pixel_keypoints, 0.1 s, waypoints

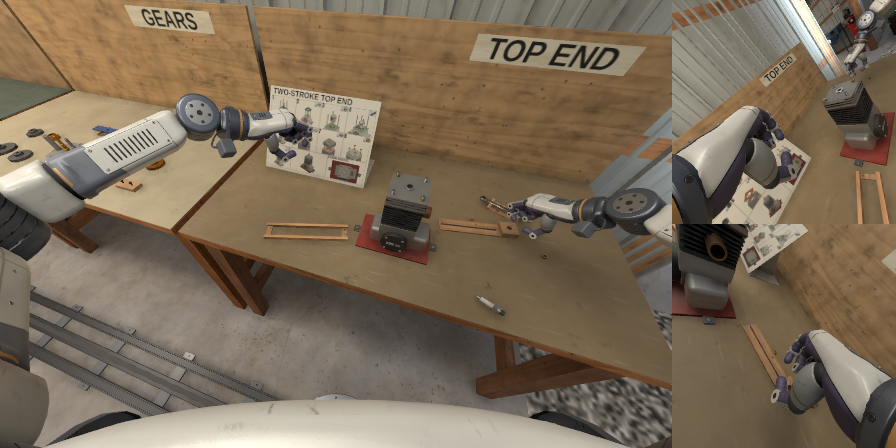R 498 6 665, -7 54 84, -43 -78 46, 12, tips 18 28 107, 18 66 108, 6 44 75, -10 41 66, -21 39 59. L -84 -177 590, 45 38 81, -77 62 14, 10, tips 18 -29 106, 18 -65 108, 6 -44 74, -10 -40 66, -21 -39 59. Base. Head 0 50. Camera 633, 0 -64 -77

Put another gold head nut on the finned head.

R736483552707532533696514543t500501500i499500500m500500500r500500500l501501500 L431335500459397500470382499t500500500m499500500r500500500l500499499 B500500500 E495499
